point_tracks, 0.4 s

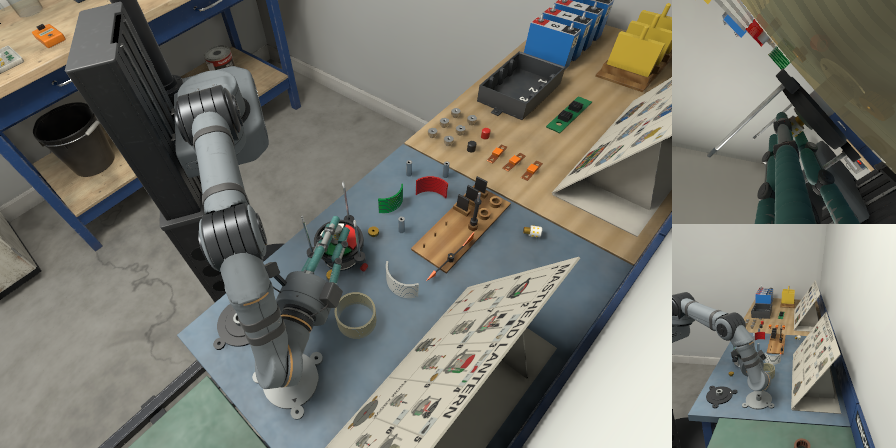R 0 10 918, 33 -77 55, 11 61 79, 26. Base. Camera 1667, -12 -61 -78
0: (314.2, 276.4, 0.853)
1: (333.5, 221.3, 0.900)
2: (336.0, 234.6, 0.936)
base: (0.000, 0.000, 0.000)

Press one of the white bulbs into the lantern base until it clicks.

0: (314.7, 278.2, 0.858)
1: (334.6, 227.1, 0.916)
2: (335.7, 232.8, 0.931)
